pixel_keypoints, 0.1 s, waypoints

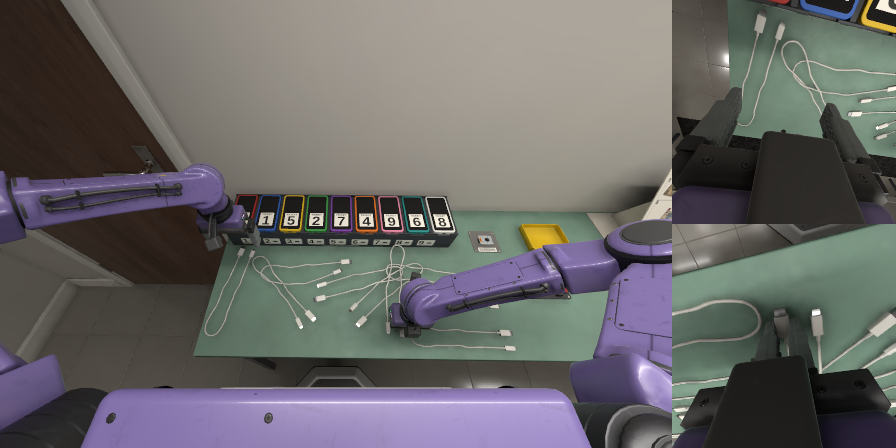R 181 281 692, 0 58 82, -100 -3 2, 15. L -258 45 657, 0 57 82, 100 0 0, 94. Base. Head 0 55. Camera 1542, 0 -57 -82

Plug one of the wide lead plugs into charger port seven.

R580625444572646453564645452 L383484500422525500379525500 B500500500 E501500
